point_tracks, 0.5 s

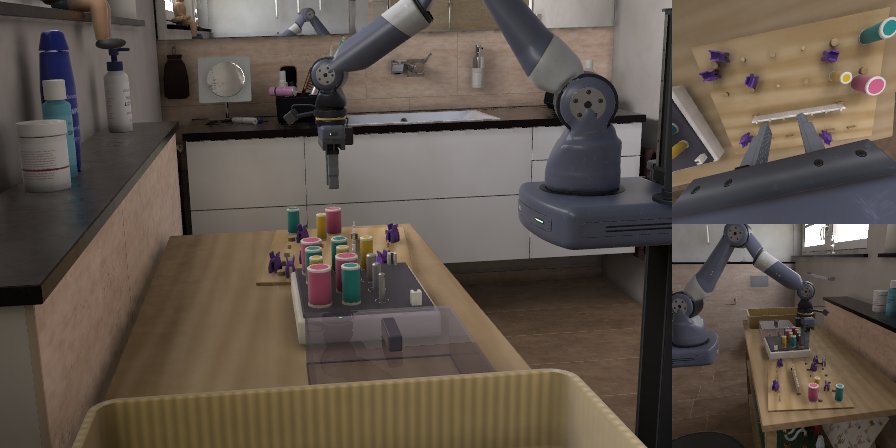R -7 -91 1717, 3 97 23, -10 -23 97, 39. Base. Camera 1256, -3 -97 -23
0: (329.8, 123.4, 1.689)
1: (332.9, 182.7, 1.688)
2: (330.2, 177.8, 1.745)
base: (0.000, 0.000, 0.000)

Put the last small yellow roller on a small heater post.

0: (319.5, 134.0, 1.803)
1: (322.3, 189.5, 1.802)
2: (320.1, 184.6, 1.860)
